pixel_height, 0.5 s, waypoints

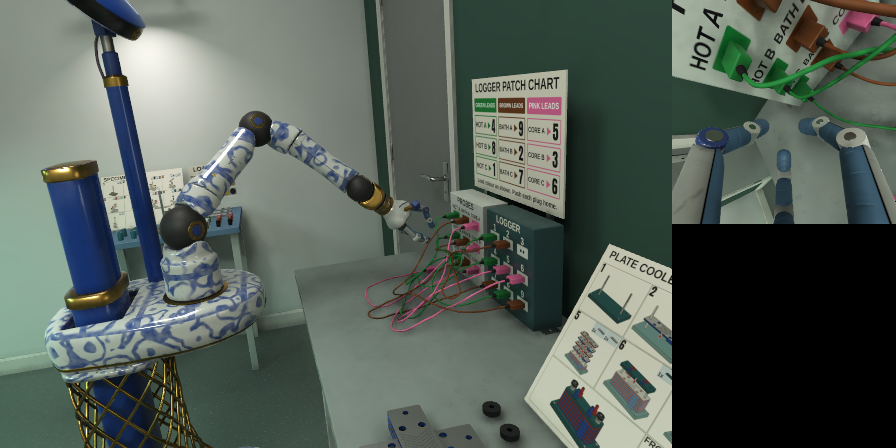R 222 424 1372, 73 65 21, -62 76 -18, 39, tips 0 -28 147, 24 13 147, -24 14 147. Base. Camera 547, -3 26 97, 99 10 0

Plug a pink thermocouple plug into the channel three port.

R426264020500501499499t500500501i500500500m500500500 B500500500
